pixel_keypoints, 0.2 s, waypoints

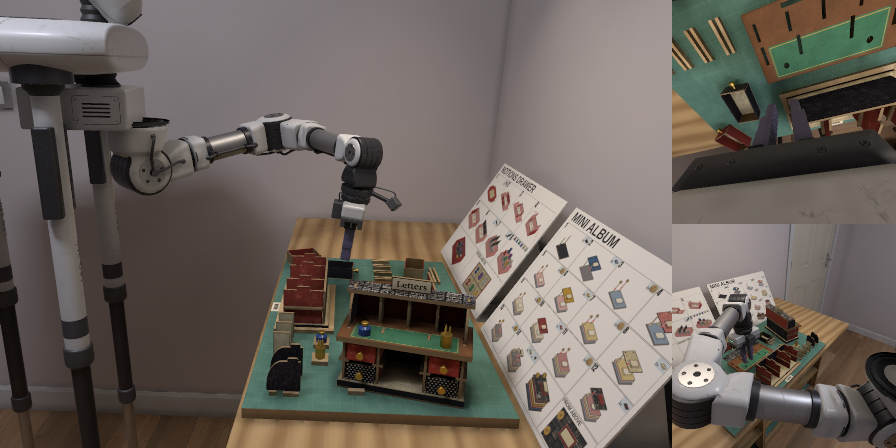R 22 63 1159, -16 94 29, -7 28 -96, 19. Base. Camera 506, 3 -96 -29

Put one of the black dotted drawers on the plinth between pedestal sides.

R528469541517537542516547538 B500501500
